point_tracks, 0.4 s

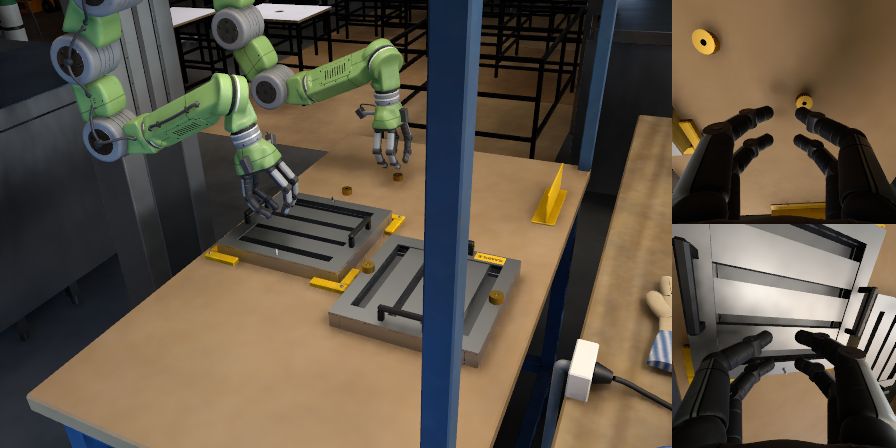R -120 -36 1311, 36 86 37, 88 -18 -44, 24, tips 19 -20 146, 18 20 146, -18 20 147, -18 -20 146. L 147 -159 1562, 16 88 44, 54 -45 71, 23, tips 18 20 146, 18 -20 146, -18 -20 146, -18 20 147. Base. Camera 709, -5 -87 -49
0: (254.4, 154.7, 1.266)
1: (268.9, 207.9, 1.321)
2: (286.6, 203.9, 1.301)
3: (0.019, -0.020, 0.146)
4: (0.018, 0.020, 0.146)
5: (-0.018, 0.020, 0.147)
6: (-0.018, -0.020, 0.146)
10: (388.2, 113.2, 1.509)
11: (397.9, 156.1, 1.577)
12: (389.7, 162.7, 1.546)
13: (0.018, 0.020, 0.146)
14: (0.018, -0.020, 0.146)
15: (-0.018, -0.020, 0.146)
16: (-0.018, 0.020, 0.147)
base: (0.000, 0.000, 0.000)

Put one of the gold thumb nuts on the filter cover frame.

0: (254.2, 154.6, 1.266)
1: (268.7, 207.9, 1.321)
2: (286.4, 203.8, 1.301)
3: (0.019, -0.019, 0.146)
6: (-0.018, -0.019, 0.146)
10: (396.3, 113.5, 1.533)
11: (399.6, 155.3, 1.609)
12: (393.7, 161.8, 1.575)
13: (0.018, 0.019, 0.146)
14: (0.018, -0.020, 0.147)
16: (-0.018, 0.019, 0.147)
